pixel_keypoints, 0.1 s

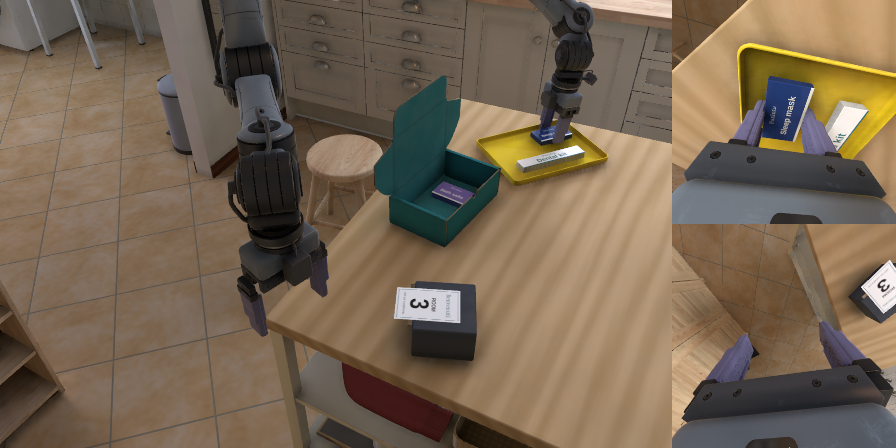R -65 111 857, 7 76 64, 76 -46 46, 94. L 555 -236 1589, -3 78 62, 31 60 -74, 51. Base. Camera 904, -7 -76 -64

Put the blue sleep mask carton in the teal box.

R442522501 L726282487720357488706339485 B500500500
